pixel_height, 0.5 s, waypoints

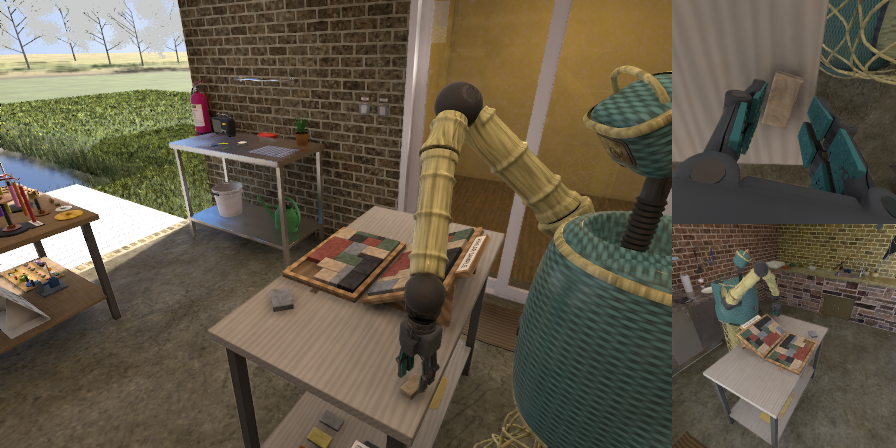R 181 699 632, 0 100 0, 69 0 -72, 46. Base. Camera 756, -1 43 90, 100 1 0

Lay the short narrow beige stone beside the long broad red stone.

R413378034 B500500500
